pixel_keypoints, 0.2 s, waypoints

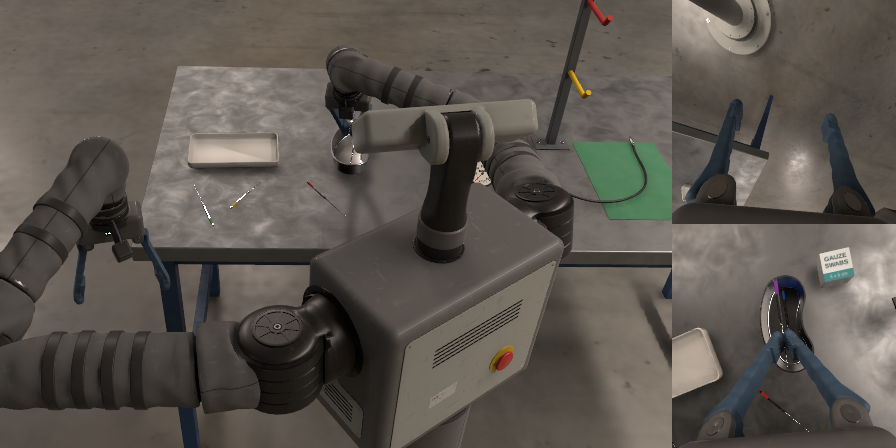R 33 -229 1825, 4 39 92, 99 13 -10, 1. L -358 105 1274, -4 77 64, -96 15 -24, 124. Camera 1090, 4 -77 -64

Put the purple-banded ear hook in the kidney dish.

R512313504510352504515353504 L277511500243603500330582500
